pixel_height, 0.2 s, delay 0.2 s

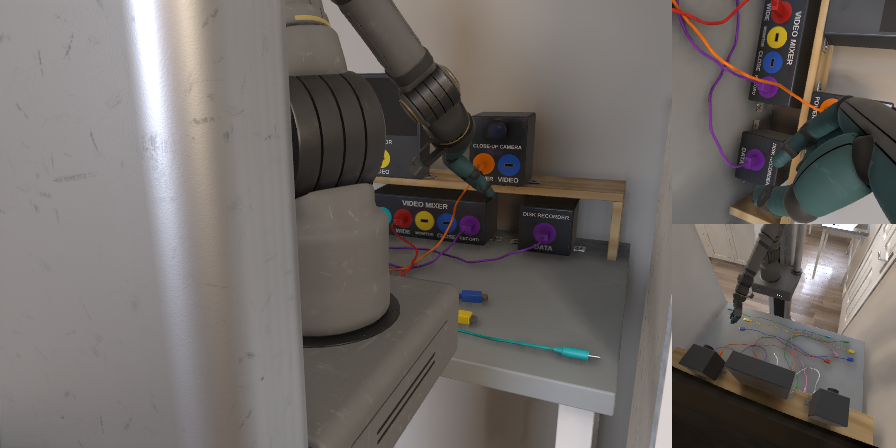R 223 199 857, 67 74 4, -12 5 99, 10, tips 12 23 104, 13 56 105, 5 36 62. Base. Camera 363, -1 28 96, 100 3 0

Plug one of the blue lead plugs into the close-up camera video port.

R455243088502535498501t500500500i499500501m500500500
